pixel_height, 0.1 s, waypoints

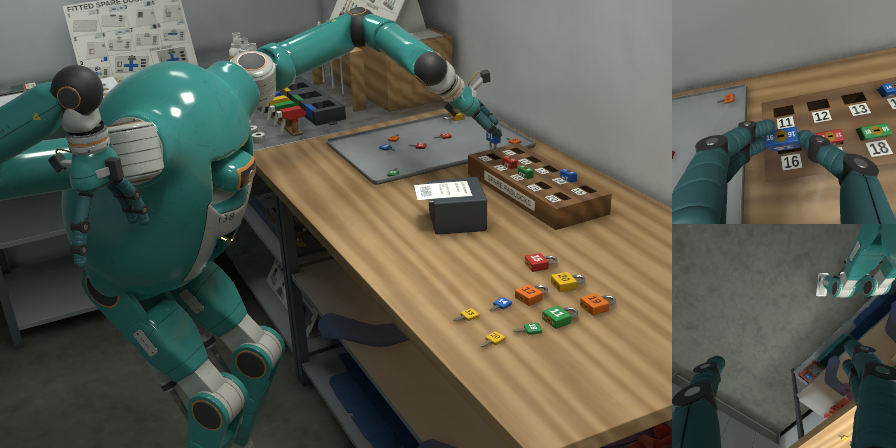R -396 564 1144, 0 100 0, 39 0 92, 126, tips 0 -75 146, 12 74 147, -12 74 147. L 313 693 1836, 63 73 27, 22 17 -96, 28, tips 0 23 145, 12 -17 145, -12 -26 147. Base. Camera 818, -3 45 89, 100 8 0

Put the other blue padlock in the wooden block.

R110235254 L492133108502499498486t500493498i500500501m500510497 B500500500
